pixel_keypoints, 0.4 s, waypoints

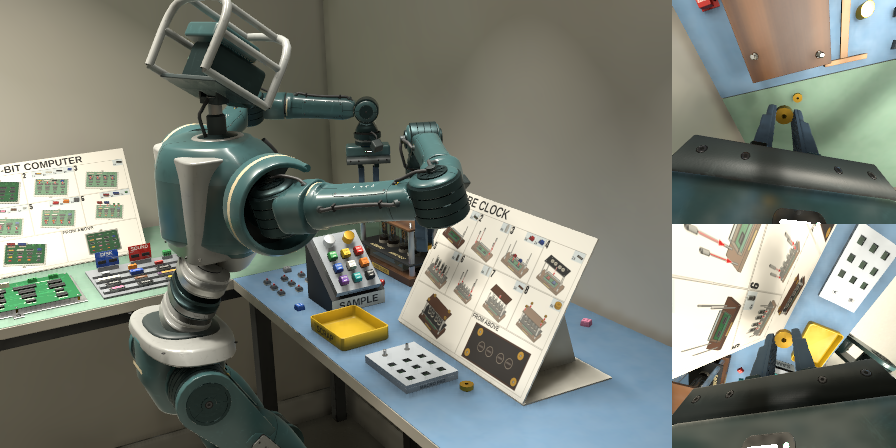R 175 37 1687, 5 96 29, -45 28 -85, 22. L 86 -88 2223, 4 96 29, -100 5 0, 22. Base. Camera 1512, -5 -96 -28

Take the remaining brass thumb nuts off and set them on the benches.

R593476439603568433587572447 L521400517518465520528467513 B500500500
